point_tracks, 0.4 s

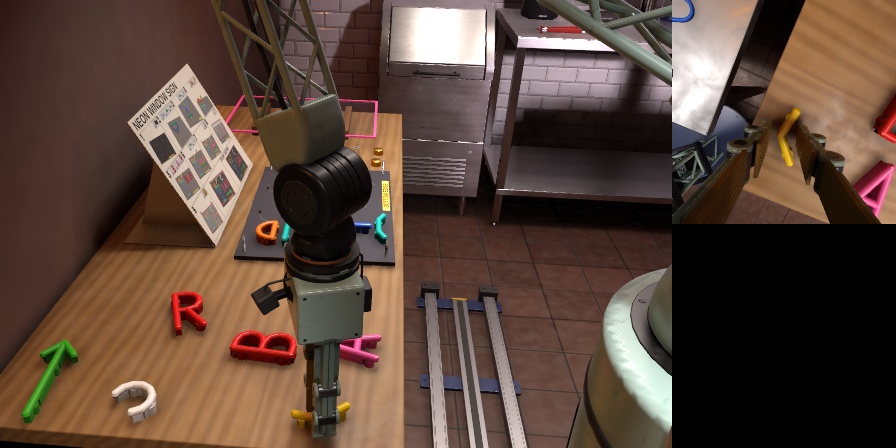R -21 257 906, -2 88 48, -20 -48 86, 38. Base. Camera 694, 2 -88 -48
0: (320.6, 339.6, 0.848)
1: (323.8, 423.2, 0.882)
2: (316.2, 393.1, 0.931)
base: (0.000, 0.000, 0.000)

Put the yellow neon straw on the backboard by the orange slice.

0: (320.5, 339.7, 0.849)
1: (321.9, 415.5, 0.894)
2: (318.1, 400.4, 0.919)
